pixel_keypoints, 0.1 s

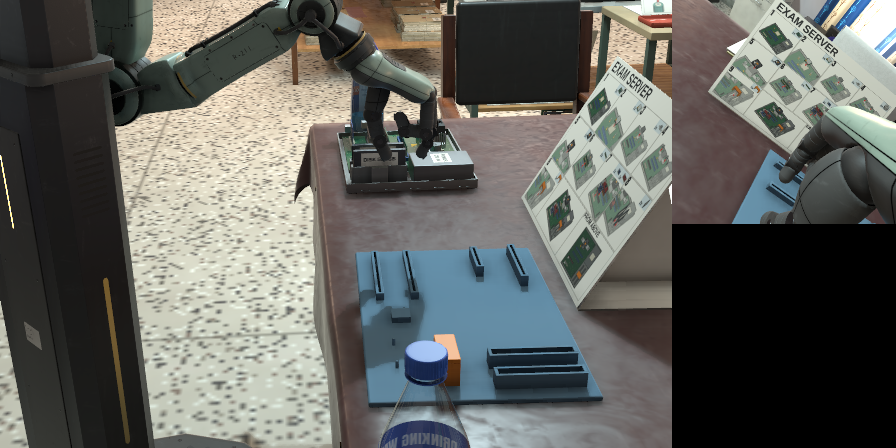R 105 -116 1384, 5 91 41, 100 -6 1, 21, tips 20 28 148, 20 84 149, 8 53 89, -13 49 80. Base. Camera 1398, -2 -92 -40

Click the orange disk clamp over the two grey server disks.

R570291468556410469587407468t500499500i500501500m500500500r500500500 B500500500
